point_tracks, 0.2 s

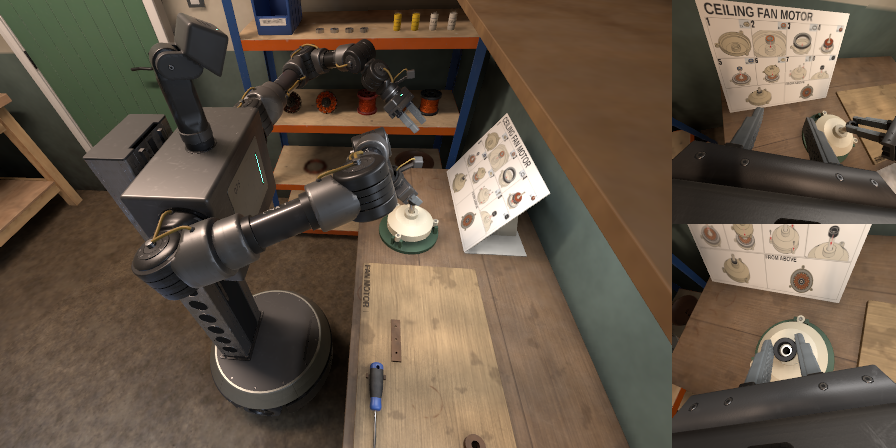R 243 -81 983, 64 34 69, 35 67 -65, 30. L 272 -330 1050, 70 70 15, -50 63 -59, 56. Base. Camera 1628, -4 -68 -73
0: (393.6, 180.2, 0.900)
1: (409.5, 191.8, 0.999)
2: (417.8, 201.9, 0.966)
10: (392.9, 95.8, 1.031)
11: (413.2, 128.6, 1.027)
12: (421.2, 118.3, 1.072)
base: (0.000, 0.000, 0.000)

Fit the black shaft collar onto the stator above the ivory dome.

0: (393.5, 181.3, 0.903)
1: (411.8, 195.7, 0.993)
2: (415.1, 199.7, 0.979)
